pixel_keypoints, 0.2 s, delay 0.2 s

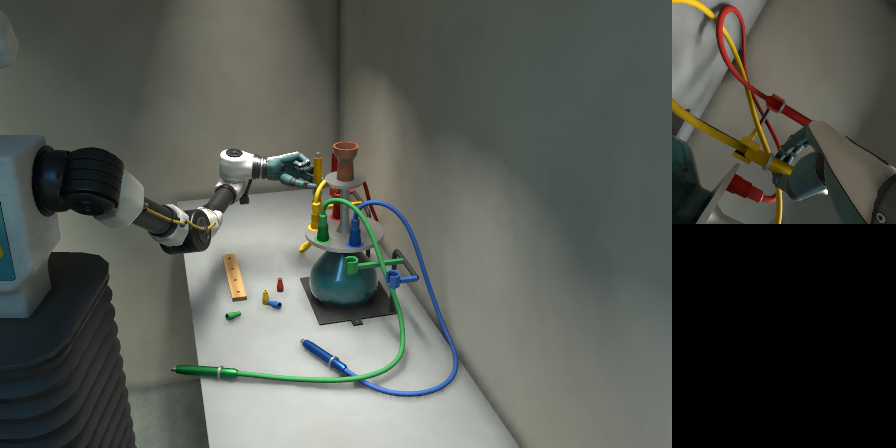R -50 -102 1735, 81 39 -44, 58 -36 73, 14, tips 13 29 125, 22 58 126, 6 59 125, -10 43 56, -22 42 51. Base. Camera 922, 1 -90 -44

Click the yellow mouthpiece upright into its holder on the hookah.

R444428505477455508482451502t507542479i497476488m499482491r500499500l500500500 B500500500
